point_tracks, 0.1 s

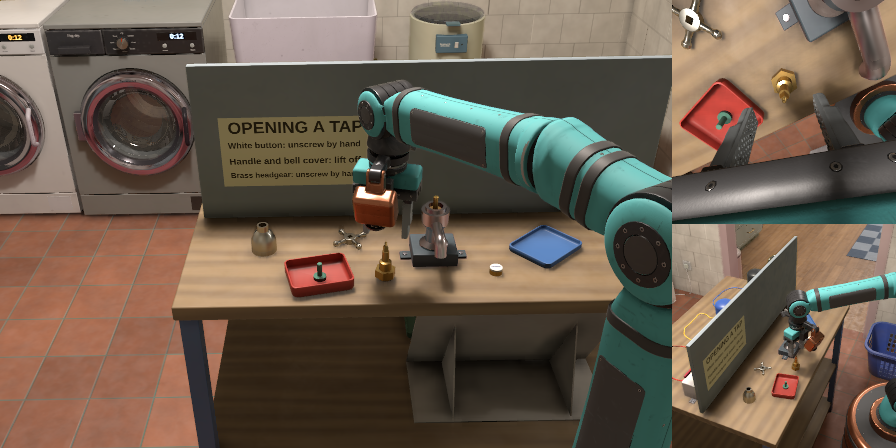R 88 7 1316, 1 85 52, 96 14 -25, 58. Camera 1646, -2 -86 -52
0: (386.8, 166.0, 1.253)
1: (363.8, 223.8, 1.326)
2: (407.0, 229.9, 1.306)

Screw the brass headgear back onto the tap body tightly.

0: (386.7, 181.1, 1.269)
1: (363.9, 237.6, 1.341)
2: (406.7, 243.6, 1.322)
